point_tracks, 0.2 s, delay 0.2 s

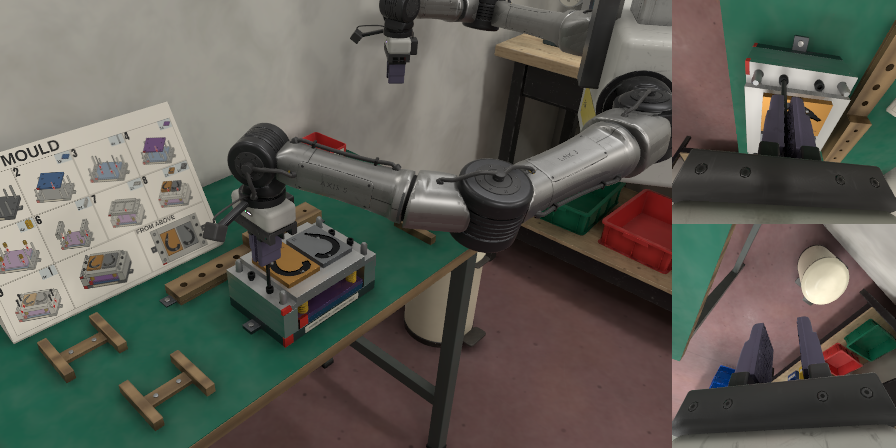R 148 -369 1559, -1 83 56, -4 -56 83, 28. L -110 45 986, -1 83 56, -68 -41 61, 6. Base. Camera 754, 1 -83 -56
0: (397.3, 26.3, 1.493)
1: (395.4, 78.3, 1.540)
2: (393.2, 71.4, 1.579)
10: (261.1, 186.1, 0.920)
11: (260.4, 248.3, 0.994)
12: (270.3, 255.5, 0.979)
base: (0.000, 0.000, 0.000)

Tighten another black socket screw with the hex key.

0: (397.3, 26.2, 1.492)
1: (395.4, 78.1, 1.539)
2: (393.2, 71.2, 1.579)
10: (261.2, 186.1, 0.920)
11: (259.6, 252.3, 0.985)
12: (272.3, 251.4, 0.987)
